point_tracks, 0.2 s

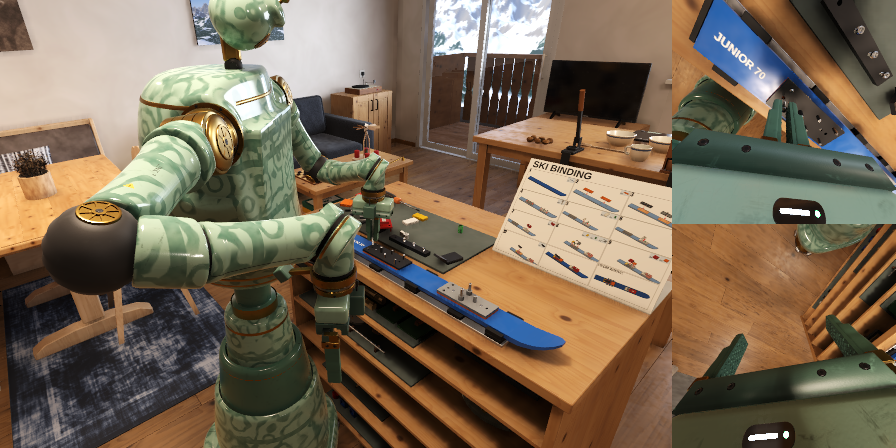R 4 203 673, 5 90 44, 11 -44 89, 110. L 110 36 1213, 3 90 44, 93 13 -34, 8. Base. Camera 653, -4 -90 -44
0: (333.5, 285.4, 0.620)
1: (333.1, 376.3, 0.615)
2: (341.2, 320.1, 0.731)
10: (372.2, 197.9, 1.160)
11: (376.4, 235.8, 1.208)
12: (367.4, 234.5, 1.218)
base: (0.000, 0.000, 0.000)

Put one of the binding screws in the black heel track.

0: (333.6, 285.4, 0.620)
1: (333.2, 376.2, 0.615)
2: (341.2, 320.0, 0.731)
10: (372.3, 199.6, 1.163)
11: (375.2, 237.2, 1.212)
12: (368.7, 236.2, 1.219)
